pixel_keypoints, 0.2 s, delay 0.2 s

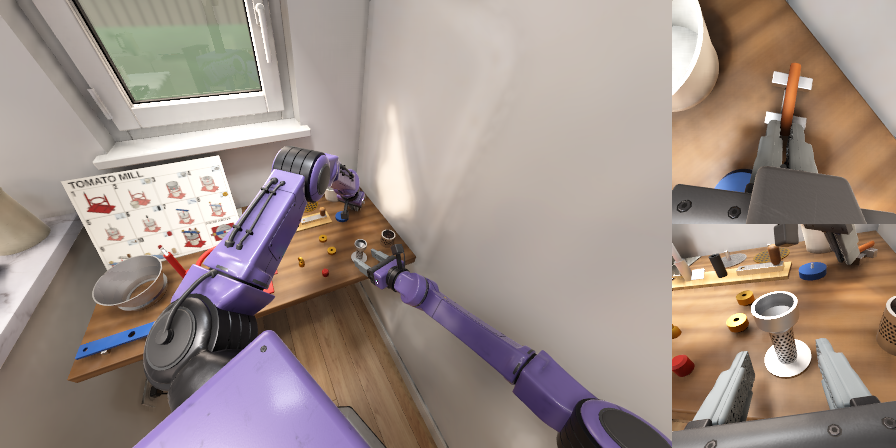R 98 112 725, -52 -27 81, 83 -39 40, 60. L 78 -72 930, 22 31 93, 89 31 -32, 9. Head 43 44. Camera 624, 0 -71 -70

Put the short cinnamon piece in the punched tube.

R556575500 L517438453520469452517467446 E500500
